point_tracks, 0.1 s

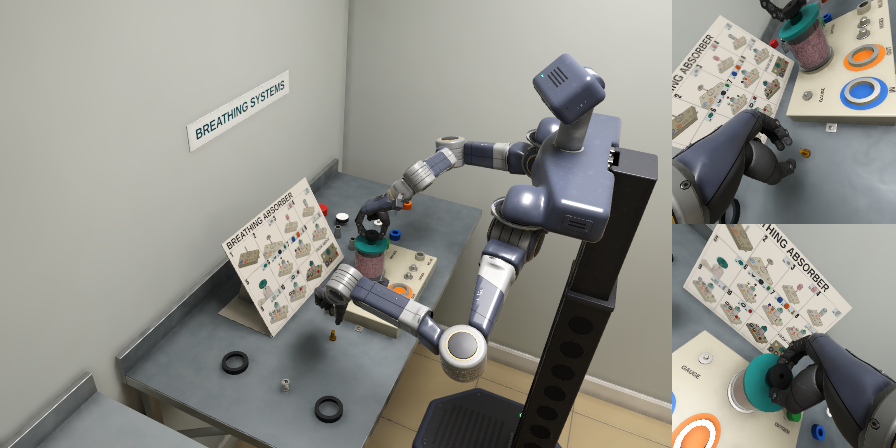R 106 28 1602, -3 83 55, -93 -22 29, 34, tips 17 22 124, 24 71 125, 6 70 125, -10 43 56, -22 42 51. L 1 241 1433, -3 83 56, 24 55 -80, 20, tips 15 -30 124, 24 -64 125, 6 -64 125, -10 -40 66, -21 -39 59. Base. Camera 1928, 3 -83 -56
0: (373.9, 197.4, 1.536)
1: (379.8, 234.6, 1.594)
2: (362.4, 230.4, 1.610)
3: (0.017, 0.022, 0.124)
4: (0.024, 0.071, 0.125)
5: (0.006, 0.070, 0.125)
6: (-0.010, 0.043, 0.056)
7: (-0.022, 0.042, 0.051)
10: (336.9, 279.3, 1.366)
11: (337.3, 319.7, 1.417)
12: (333.7, 309.4, 1.449)
13: (0.015, -0.030, 0.124)
14: (0.024, -0.064, 0.125)
15: (0.006, -0.064, 0.125)
16: (-0.010, -0.040, 0.066)
17: (-0.021, -0.039, 0.059)
base: (0.000, 0.000, 0.000)

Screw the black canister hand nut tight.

0: (374.2, 198.3, 1.532)
1: (376.8, 235.6, 1.590)
2: (365.6, 230.8, 1.609)
3: (0.021, 0.053, 0.113)
4: (0.022, 0.053, 0.120)
5: (0.006, 0.054, 0.119)
6: (-0.011, 0.043, 0.056)
10: (336.7, 279.8, 1.365)
11: (337.1, 320.2, 1.416)
12: (333.5, 309.9, 1.448)
14: (0.024, -0.065, 0.125)
17: (-0.021, -0.039, 0.060)
